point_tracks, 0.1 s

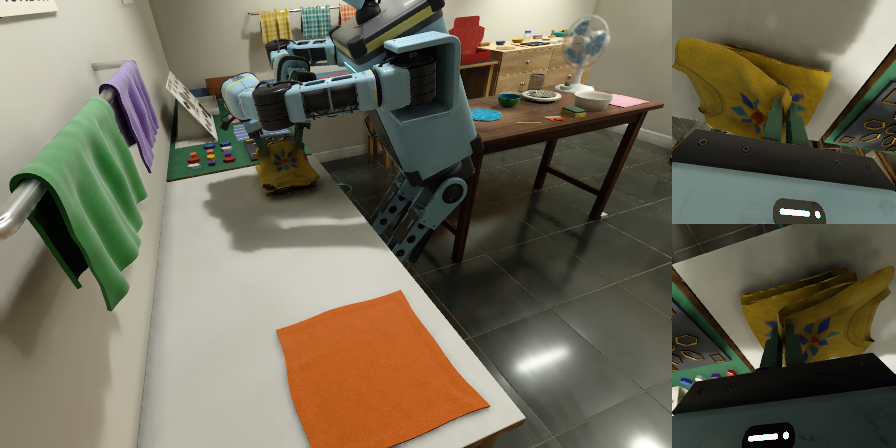R -137 -281 1226, -15 85 50, 33 52 -79, 7. L -252 -252 1194, 26 76 60, -32 -51 80, 8. Base. Camera 1349, -5 -82 -56
0: (299.7, 109.3, 1.165)
1: (295.6, 142.5, 1.236)
2: (297.4, 145.1, 1.215)
10: (247.9, 117.5, 1.122)
11: (261.6, 148.8, 1.205)
12: (262.8, 151.5, 1.183)
base: (0.000, 0.000, 0.000)

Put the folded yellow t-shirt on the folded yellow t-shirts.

0: (299.5, 111.7, 1.177)
1: (295.5, 144.5, 1.247)
2: (297.1, 146.9, 1.228)
10: (248.2, 119.8, 1.134)
11: (261.8, 150.9, 1.215)
12: (262.8, 153.3, 1.196)
